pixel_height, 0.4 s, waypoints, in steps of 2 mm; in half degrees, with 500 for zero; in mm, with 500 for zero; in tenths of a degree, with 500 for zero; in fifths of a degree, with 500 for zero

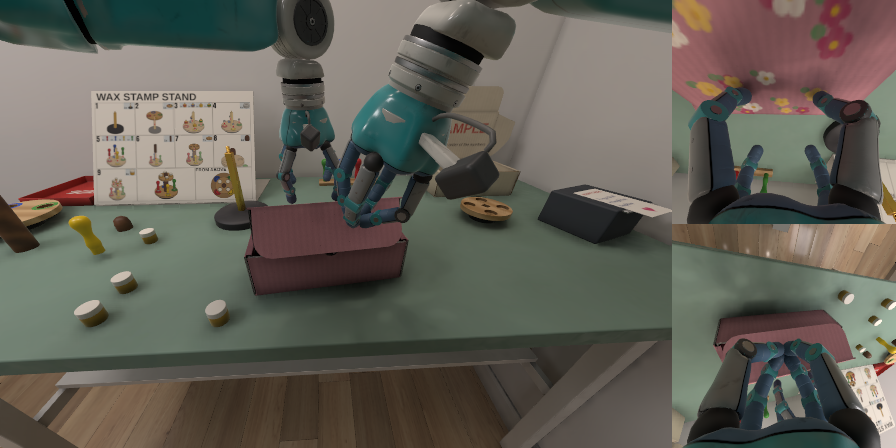R 26 118 225, -32 93 18, -78 -37 51, 4, tips 0 -9 120, 7 0 123, 0 8 122, -8 0 123. L -44 139 380, 1 99 13, -58 11 -81, 81, tips 0 48 124, 53 0 124, 0 -46 123, -46 0 123. Base. Head -3 30. Camera 1107, 0 50 87, 100 0 0

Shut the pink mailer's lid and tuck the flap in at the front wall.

R357213495500500500497t500502499i498500499m500497499r501500500 L310186482503500501499t500499500i494500500m500500500r499500500 B500500500
